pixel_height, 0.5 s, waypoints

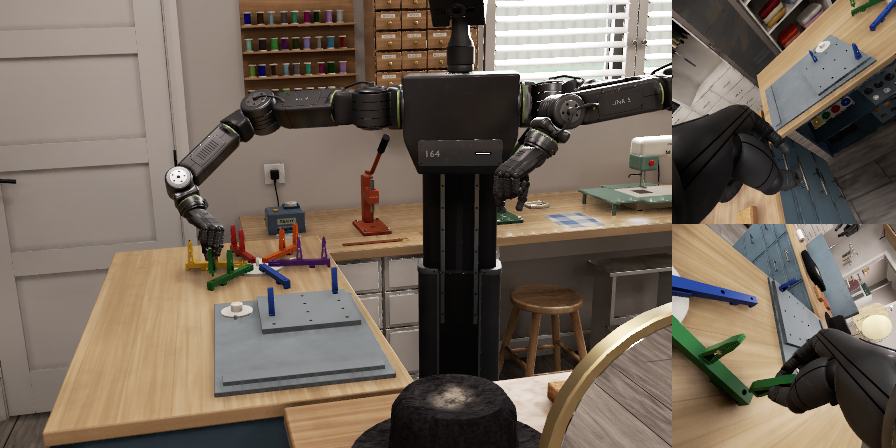R -316 476 1613, -5 96 -26, 84 -10 -53, 1, tips 13 30 104, 13 50 105, 6 38 53, -8 35 47, -18 35 43. L 328 311 1329, 0 100 0, 95 0 31, 12, tips 13 -22 105, 12 -57 106, 6 -37 62, -9 -33 56, -18 -33 50. Base. Camera 557, -1 24 97, 100 4 0

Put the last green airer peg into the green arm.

R211262065500500500499t501512496i501490497m500500500r500499501l500500500 L510205246500500500499t500500500i500500500m500500500r500500500l500500500 B500500500
